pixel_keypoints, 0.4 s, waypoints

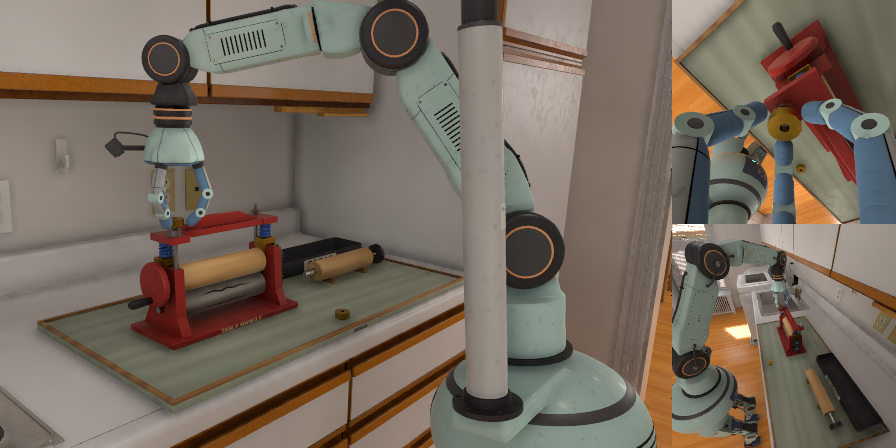R -267 -10 958, -3 98 20, 26 -18 95, 34, tips 0 -25 146, 22 13 146, -22 12 146. Base. Camera 426, 4 -98 -21

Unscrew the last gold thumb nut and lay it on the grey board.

R338381500325490518353488483t500504500i497497500m504498500 B500500500
